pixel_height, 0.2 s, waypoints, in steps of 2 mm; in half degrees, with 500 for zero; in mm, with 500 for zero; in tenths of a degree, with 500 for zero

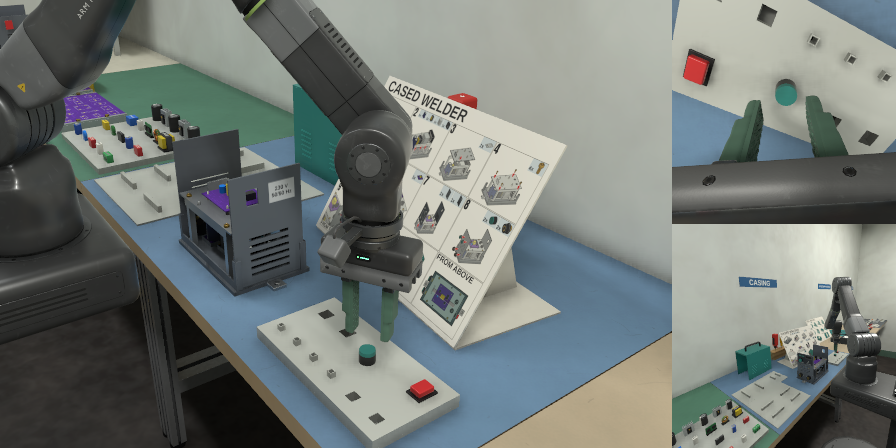R 40 465 669, 0 100 0, -91 0 42, 35. Base. Camera 1339, 0 44 90, 100 0 0

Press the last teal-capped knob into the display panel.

R368331432 B500500500
